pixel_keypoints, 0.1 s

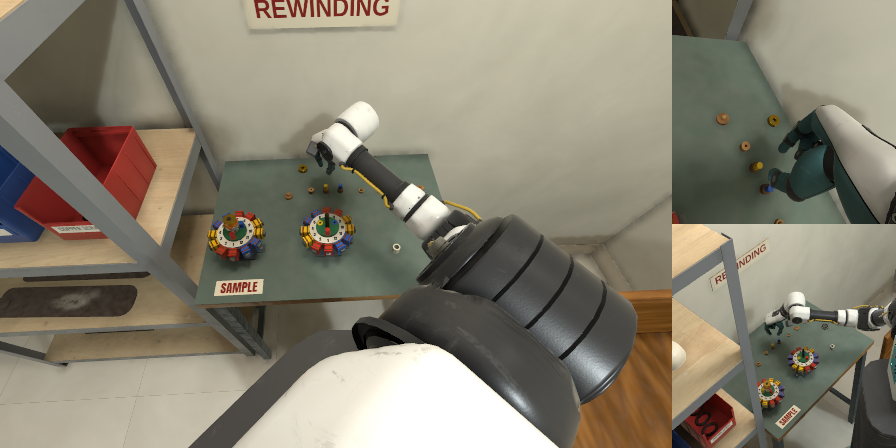R -31 -157 833, 0 57 82, -60 -66 45, 11, tips 15 28 124, 15 66 126, 6 43 74, -10 40 66, -22 39 59. Base. Head -45 55. Camera 1528, 0 -57 -82

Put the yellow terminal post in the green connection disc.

R486360522491416522485410516t500500500i500500500m500500500r500500500l500500500 B500500500
